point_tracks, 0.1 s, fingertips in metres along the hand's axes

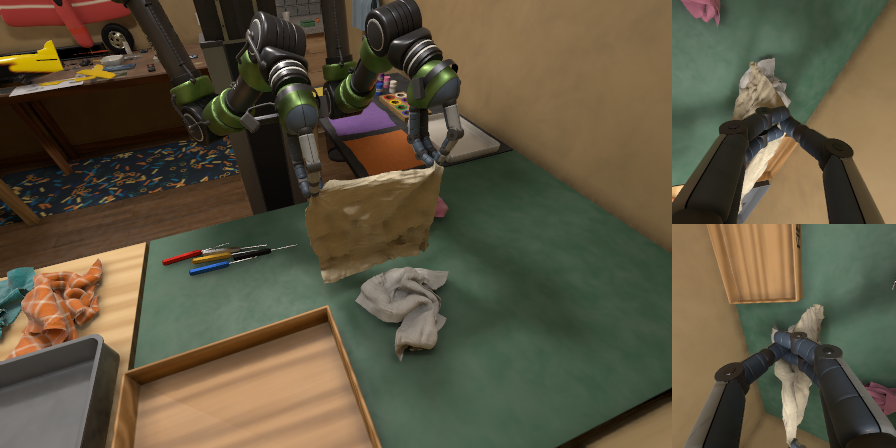R -37 -61 494, 17 93 32, -27 -27 92, 0, tips 0 -4 144, 12 -2 146, -12 5 147. L 179 -118 540, 17 93 32, 60 16 -78, 0, tips 0 4 144, 12 -3 146, -12 -6 146. Base. Camera 600, -4 -71 -70
0: (296.1, 108.1, 0.455)
1: (313.3, 186.8, 0.485)
2: (310.8, 184.8, 0.503)
3 thumb: (0.000, -0.004, 0.144)
4 index: (0.012, -0.002, 0.146)
5 middle: (-0.012, 0.005, 0.147)
10: (431.0, 83.5, 0.501)
11: (440.6, 156.4, 0.532)
12: (430.9, 156.5, 0.547)
13 thumb: (0.000, 0.004, 0.144)
14 index: (0.012, -0.003, 0.146)
15 middle: (-0.012, -0.006, 0.146)
base: (0.000, 0.000, 0.000)

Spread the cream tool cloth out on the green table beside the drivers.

0: (298.1, 125.7, 0.470)
1: (314.1, 200.6, 0.504)
2: (311.6, 197.8, 0.522)
3 thumb: (0.000, 0.020, 0.129)
4 index: (0.012, -0.021, 0.135)
5 middle: (-0.012, -0.018, 0.134)
10: (430.7, 99.5, 0.516)
11: (438.9, 169.2, 0.552)
12: (429.5, 168.6, 0.567)
13 thumb: (0.000, -0.020, 0.128)
14 index: (0.012, 0.017, 0.135)
15 middle: (-0.012, 0.014, 0.135)
